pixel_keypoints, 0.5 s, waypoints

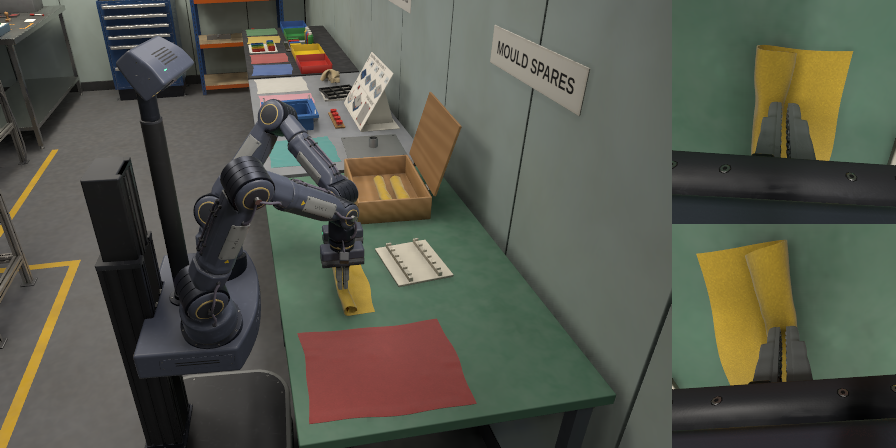R 18 162 1495, 2 86 51, -99 9 -12, 4. L 20 112 1603, 2 86 51, 99 -9 12, 4. Base. Camera 948, -2 -86 -51

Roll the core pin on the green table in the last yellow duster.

R503539505509593505497595504 L505504500511555501500558500 B500500500
